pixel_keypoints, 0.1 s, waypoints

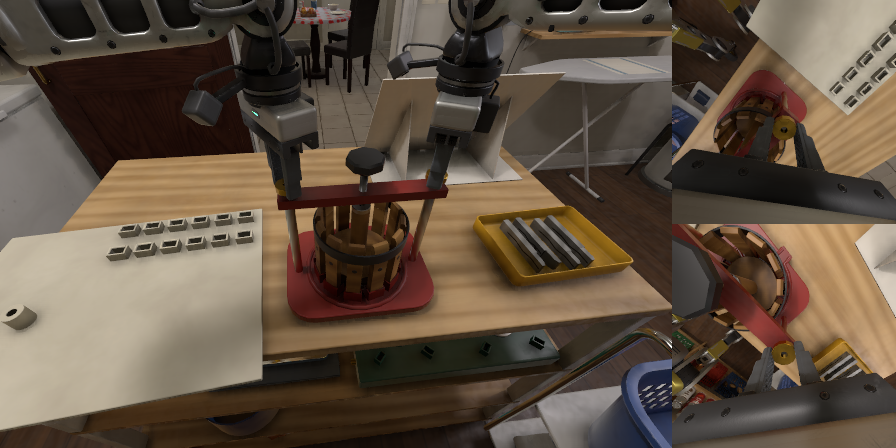R 151 -76 420, 0 72 70, 39 -64 66, 29. L -70 -58 401, 0 72 70, -59 -56 58, 29. Base. Head 5 44. Camera 462, 0 -72 -70

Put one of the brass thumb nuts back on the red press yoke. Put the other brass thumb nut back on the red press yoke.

R624299502595427534605422473 L437309501451427500446452502 B500500500 E501500
